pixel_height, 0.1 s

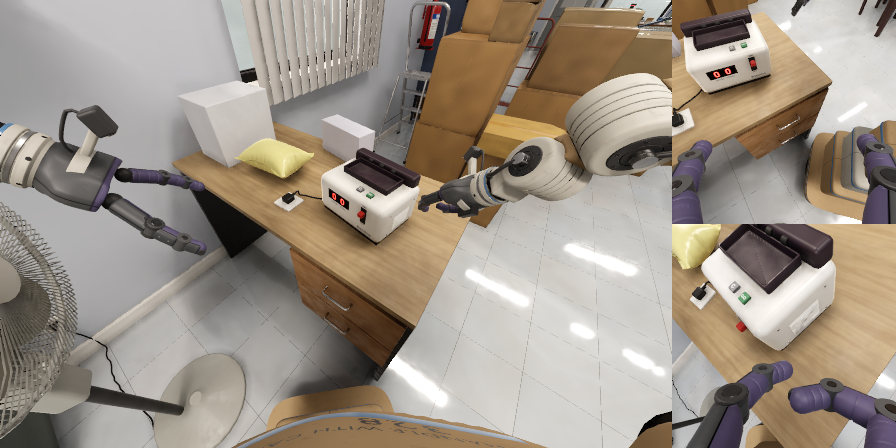R 208 343 382, -25 78 57, 95 30 0, 0, tips 0 0 146, 0 12 108. L -215 233 251, 65 71 27, 39 -1 -92, 126, tips 0 75 146, 0 -74 147. Camera 576, 0 72 69, 100 0 0

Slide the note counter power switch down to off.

R402203223492522504500t500500500i500501500 L194211343500500500500
